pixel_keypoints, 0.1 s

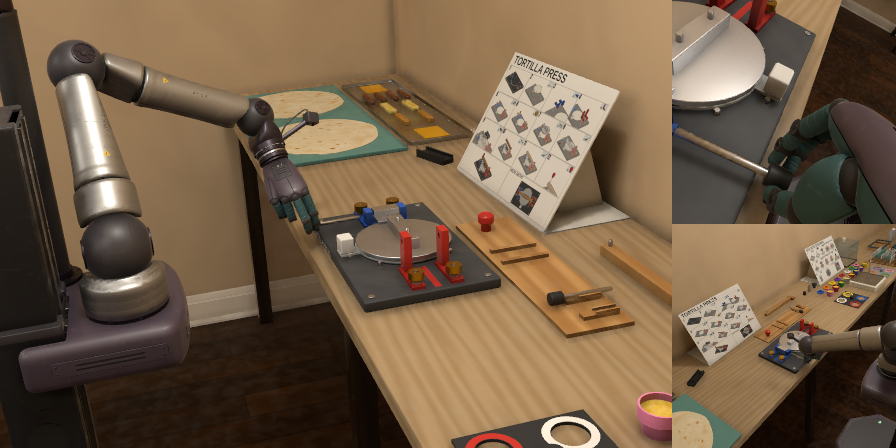R -51 -1 1656, 32 84 43, 26 36 -90, 16, tips 15 30 124, 23 62 126, 6 62 125, -10 42 56, -22 42 51. Base. Camera 682, -7 -92 -39

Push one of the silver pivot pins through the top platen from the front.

R455417501475494497478500505t501519494i498489497m499492497r500499501l500500500 B500500500
